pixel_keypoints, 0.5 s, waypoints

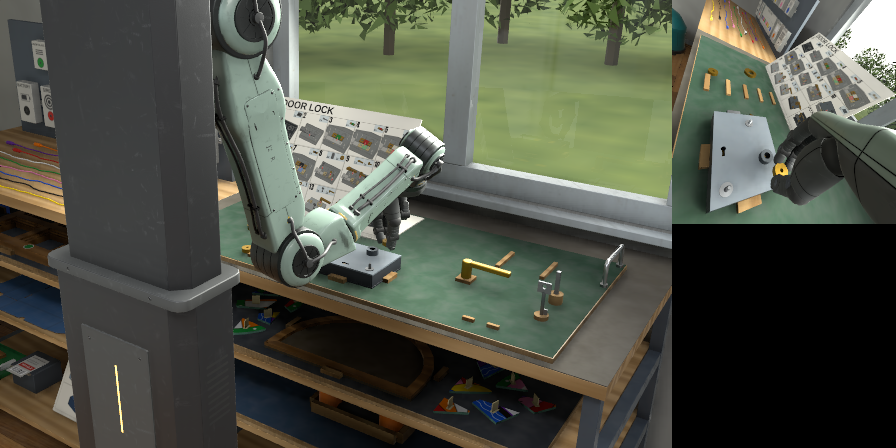R 110 29 1679, 0 92 39, -25 -37 89, 15, tips 20 37 148, 31 71 150, 8 72 150, -14 52 67. Base. Camera 735, 1 -93 -37

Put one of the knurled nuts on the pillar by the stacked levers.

R539454472540537478534532469t502520494i498491497m499490496r500500500 B500500500
